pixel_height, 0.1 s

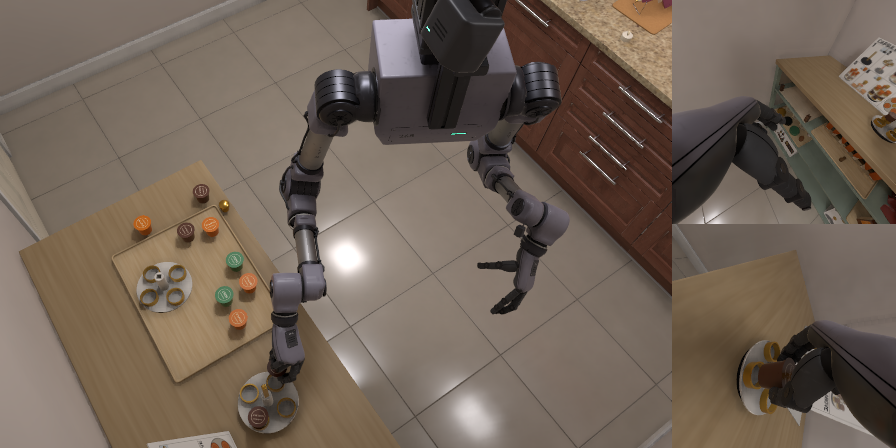R -114 1515 454, -46 84 -30, 56 0 -83, 36, tips 15 21 124, 23 72 125, 5 73 125, -12 43 56, -28 40 51. L 412 1406 626, -72 69 -3, -26 -23 94, 96, tips 15 12 123, 26 -105 124, 5 -106 125, -16 -106 122, -40 -102 103. Base. Camera 1614, 2 87 50, 100 -2 0

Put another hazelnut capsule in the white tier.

R279370100500500500485t501513497i499493498m500493498r500500500l500500500 L488287208 B500500500
